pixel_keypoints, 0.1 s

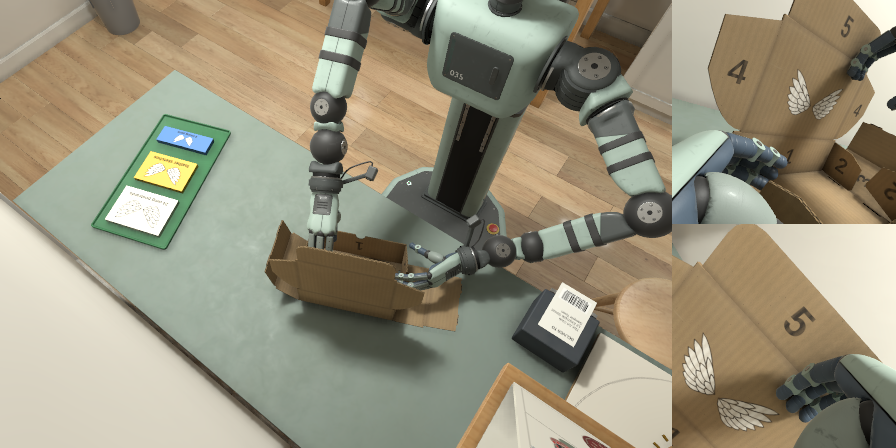R -11 50 947, 5 76 65, -19 65 -74, 58, tips 12 4 105, 17 75 106, 3 74 105, -10 75 102. L 153 84 1052, -86 -21 46, 45 -71 54, 80, tips 13 8 104, 17 -84 105, 4 -84 105, -7 -80 102. Base. Camera 1878, -3 -48 -88

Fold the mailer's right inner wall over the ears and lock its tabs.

R488474493495523496486568490t500500499m500500500r500500500 L621576502577528503560583501t500506498i500492498m500491499r497484498 B500500500
